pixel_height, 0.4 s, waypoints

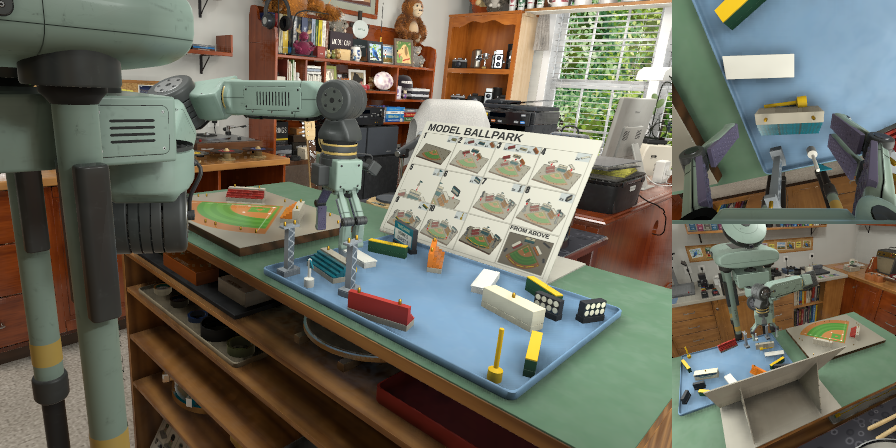R 12 276 891, 0 100 1, 47 1 -88, 108. Base. Camera 349, 1 27 96, 100 -5 0

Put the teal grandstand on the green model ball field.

R331265016499494500500 B500500500
